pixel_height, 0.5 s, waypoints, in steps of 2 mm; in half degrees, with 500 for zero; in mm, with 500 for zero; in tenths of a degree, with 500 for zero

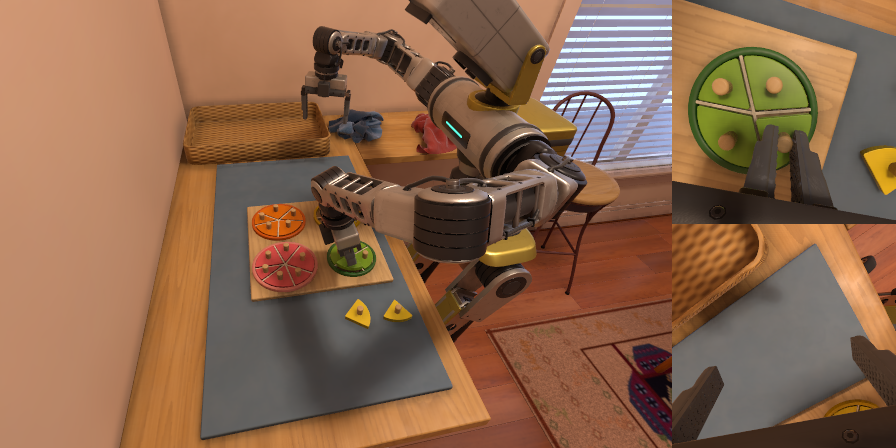R -12 471 1022, 0 100 0, 99 0 -16, 110. L 57 595 569, 24 97 6, 25 0 -97, 12. Base. Camera 1497, 3 66 75, 100 -4 0

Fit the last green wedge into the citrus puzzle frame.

L349259446500500500488 B500500500
